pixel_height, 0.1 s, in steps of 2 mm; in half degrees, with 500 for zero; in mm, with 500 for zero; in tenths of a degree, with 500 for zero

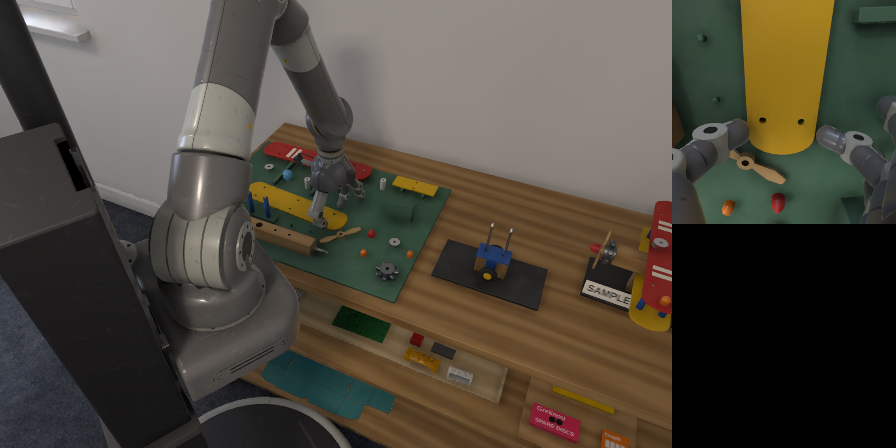R -25 843 971, 0 100 1, 52 0 85, 63, tips 0 -44 170, 30 95 176, 0 41 170, -30 97 176. Base. Camera 1636, -1 67 74, 100 2 0

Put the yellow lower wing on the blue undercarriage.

R324205403501500499499t500501499i500519490m500500501r500516490 B500500500
